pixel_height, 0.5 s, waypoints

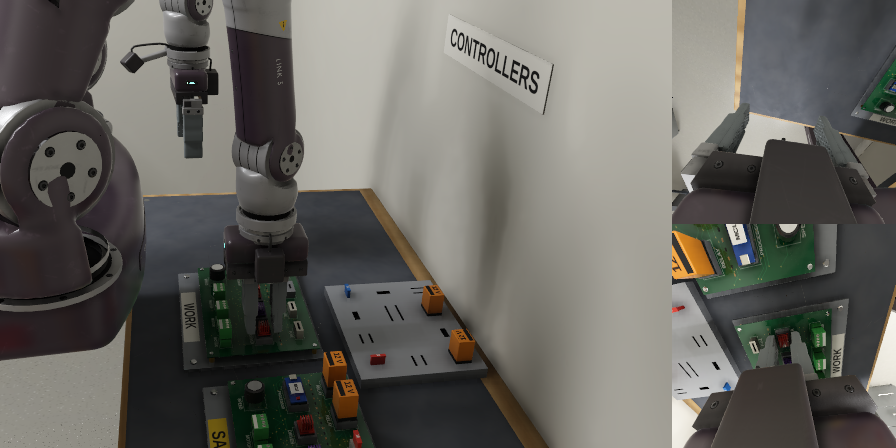R -59 495 743, 0 100 -1, -97 -1 -22, 22. L -216 393 1106, -1 100 0, 29 0 -96, 94. Base. Camera 540, 3 43 90, 100 -7 0

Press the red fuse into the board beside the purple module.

R286302075500462500500 L188139146500500500500 B500500500
